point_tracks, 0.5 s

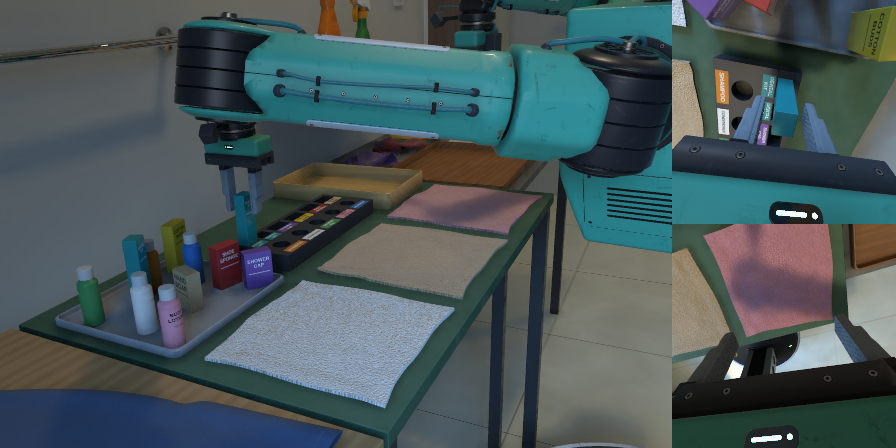R 279 -262 1253, 6 94 33, 57 -30 77, 110. L -159 -33 1087, 5 94 33, -88 -11 47, 42. Base. Camera 1173, -6 -94 -33
0: (475.8, 29.1, 1.214)
1: (461.4, 96.7, 1.204)
2: (487.2, 87.4, 1.303)
10: (235.9, 135.2, 1.047)
11: (228.6, 202.0, 1.101)
12: (257.8, 205.5, 1.072)
base: (0.000, 0.000, 0.000)

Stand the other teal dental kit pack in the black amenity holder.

0: (475.9, 29.1, 1.214)
1: (461.4, 96.7, 1.204)
2: (487.2, 87.4, 1.303)
10: (234.3, 120.8, 1.039)
11: (227.1, 188.7, 1.093)
12: (256.4, 192.0, 1.064)
